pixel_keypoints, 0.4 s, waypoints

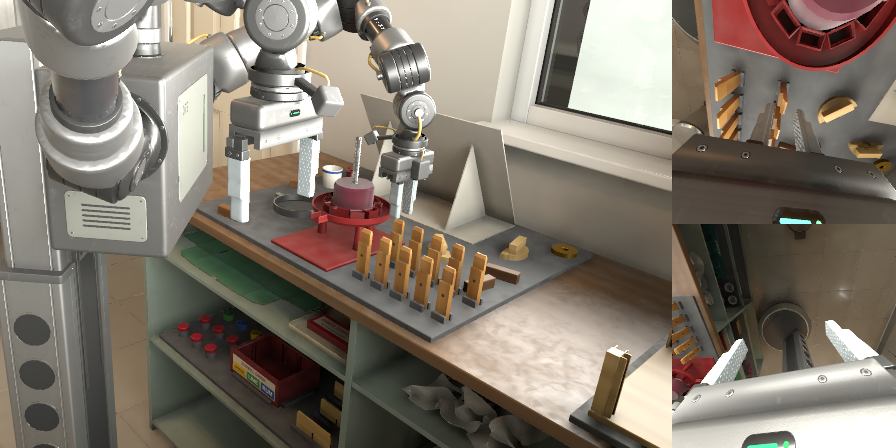R -73 -32 780, -7 92 38, -58 27 -77, 110. L 132 -29 1323, -8 92 38, 72 -21 66, 28. Base. Camera 598, 8 -92 -38

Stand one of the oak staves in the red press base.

R442310500473442500401480501 L568412508568492508554500508 B500500500
